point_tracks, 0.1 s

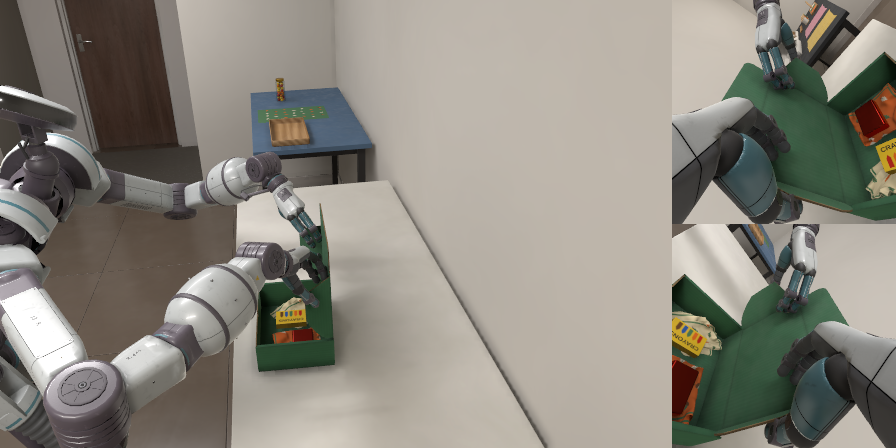R -50 162 1405, 51 69 51, 15 -66 74, 61, tips 21 17 153, 34 98 155, 9 98 154. L -78 37 1638, 52 77 37, -35 -20 91, 60, tips 20 -17 153, 33 -98 155, 9 -97 154. Base. Camera 1041, -3 -88 -47
0: (288.7, 255.8, 1.344)
1: (312.3, 299.2, 1.375)
2: (317.9, 275.5, 1.435)
3: (0.021, 0.017, 0.153)
4: (0.034, 0.098, 0.155)
5: (0.009, 0.098, 0.154)
10: (286.2, 203.6, 1.594)
11: (304.5, 232.5, 1.675)
12: (312.9, 238.6, 1.602)
13: (0.020, -0.017, 0.153)
14: (0.033, -0.098, 0.155)
15: (0.009, -0.097, 0.154)
base: (0.000, 0.000, 0.000)

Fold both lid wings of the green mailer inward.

0: (287.2, 249.8, 1.367)
1: (308.5, 293.9, 1.396)
2: (318.1, 271.0, 1.451)
3: (0.022, 0.018, 0.153)
4: (0.034, 0.099, 0.155)
5: (0.008, 0.099, 0.155)
10: (285.0, 207.5, 1.568)
11: (302.0, 236.6, 1.652)
12: (313.5, 241.6, 1.583)
13: (0.022, -0.020, 0.153)
15: (0.009, -0.099, 0.154)
